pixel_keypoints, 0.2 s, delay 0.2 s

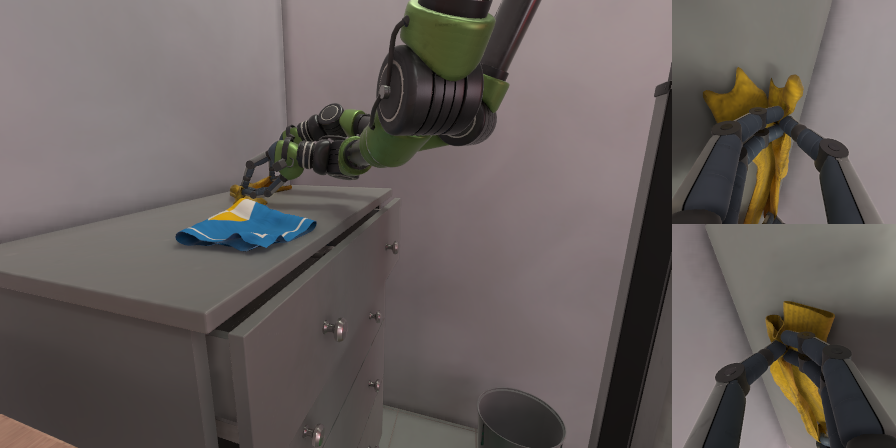R -178 -140 1001, -55 78 30, 76 61 -21, 0, tips 0 -7 147, 12 5 147, -12 5 147. L -205 -87 795, -84 49 23, -53 -83 -16, 0, tips 0 4 147, 12 -9 147, -12 -7 148. Base. Camera 328, -2 -97 -24

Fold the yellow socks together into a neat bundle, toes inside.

R467384503443432503448438502t500512494i500492496m500492496 L464407510421447504426457505t500493497i500504499m500507497 B500500500
